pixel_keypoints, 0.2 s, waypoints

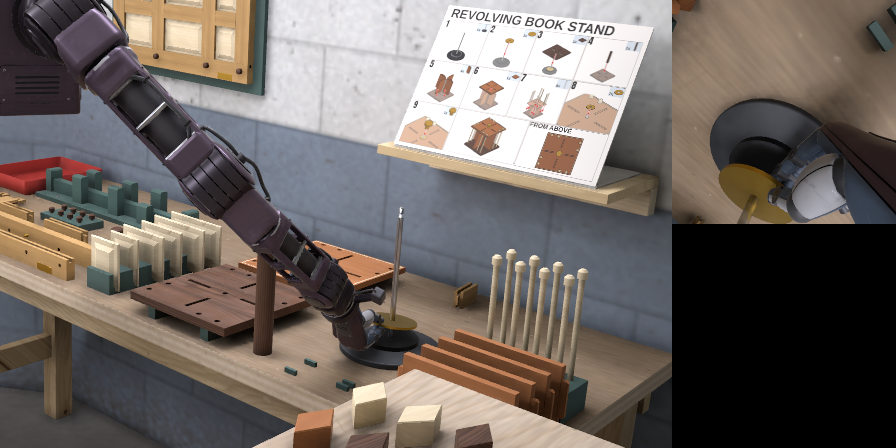R 75 175 1746, 55 -9 83, -13 97 19, 0, tips 11 33 103, 18 43 106, 5 43 106, -9 36 47, -18 35 43. Base. Camera 696, 6 -96 -27

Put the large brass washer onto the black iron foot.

R504673502543647502541663502t504528485i498485493m499486492r500499501l501499501 B500500500
